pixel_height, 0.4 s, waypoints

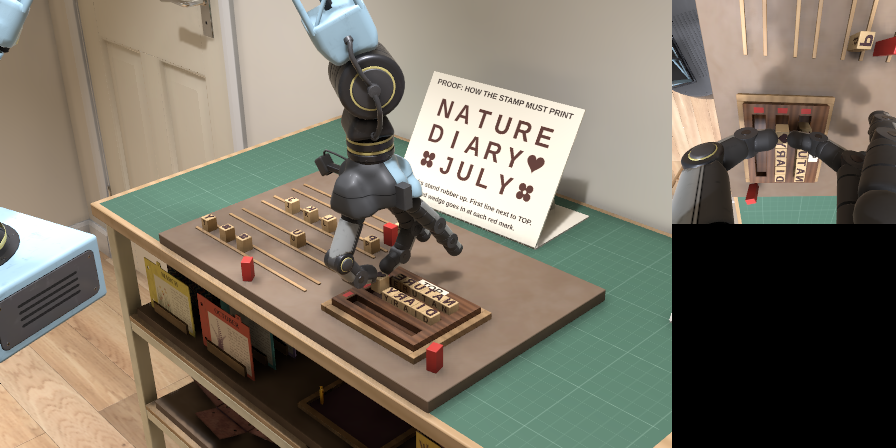R 28 629 1072, 3 100 2, 76 -4 65, 10, tips 0 -20 158, 30 113 166, 0 14 160, -30 114 166. Camera 695, -2 46 89, 100 5 0

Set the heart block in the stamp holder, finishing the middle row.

R379278057500499500490t500502499i500500500m500497499r500501500
